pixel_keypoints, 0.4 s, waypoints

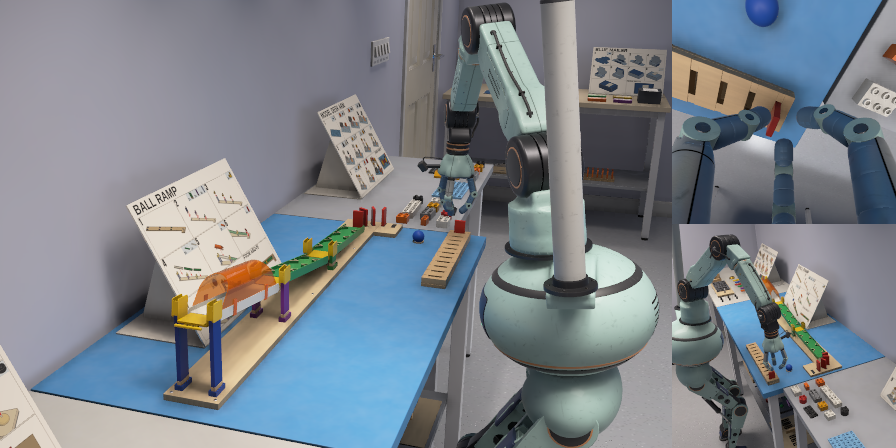R 312 -41 2130, -2 96 29, 43 -25 87, 27, tips 0 -22 146, 18 11 147, -19 11 146. Base. Camera 679, 2 -95 -30

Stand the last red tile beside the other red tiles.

R626412497621481496624474497t500500500i500500500m500500500 B500500500
